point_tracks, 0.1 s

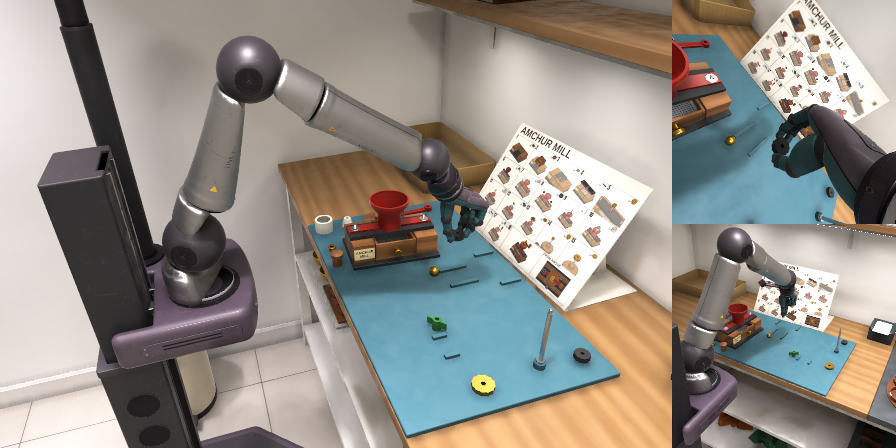R 259 20 1090, 5 86 50, 80 -34 50, 22, tips 15 28 124, 24 65 125, 6 64 125, -10 43 56, -22 42 51. Base. Camera 748, -5 -86 -51
0: (460.5, 181.2, 1.029)
1: (449.8, 235.6, 1.079)
2: (463.2, 228.8, 1.100)
3: (0.015, 0.028, 0.124)
4: (0.024, 0.065, 0.125)
5: (0.006, 0.064, 0.125)
6: (-0.010, 0.043, 0.056)
7: (-0.022, 0.042, 0.051)
base: (0.000, 0.000, 0.000)

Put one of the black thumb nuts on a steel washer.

0: (444.6, 166.7, 1.099)
1: (439.5, 217.8, 1.150)
2: (443.9, 212.4, 1.170)
3: (0.017, 0.041, 0.121)
4: (0.023, 0.058, 0.123)
5: (0.006, 0.059, 0.123)
6: (-0.010, 0.042, 0.056)
7: (-0.021, 0.041, 0.051)
